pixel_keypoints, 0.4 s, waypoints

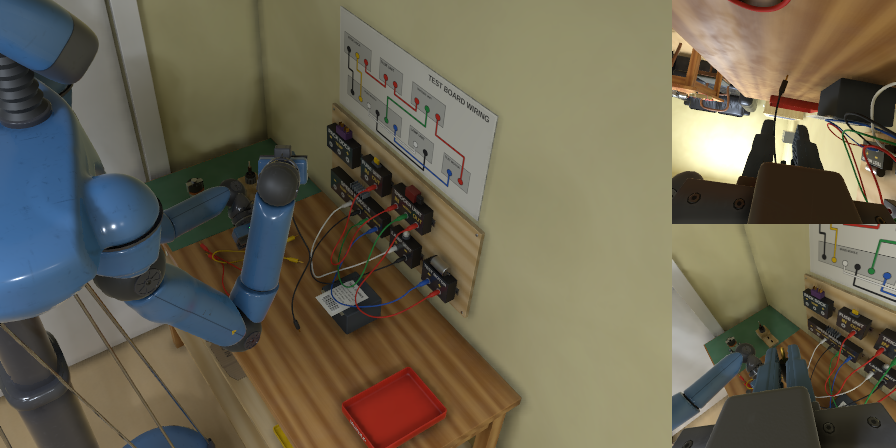R -104 -138 1485, 0 -31 95, 100 1 0, 10. L -175 108 1827, 47 86 -21, 84 -36 40, 22. Base. Camera 1437, 0 -73 -68

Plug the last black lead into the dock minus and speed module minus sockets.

R446421500445401500455402500 L415577493453616496437636488 B500500500
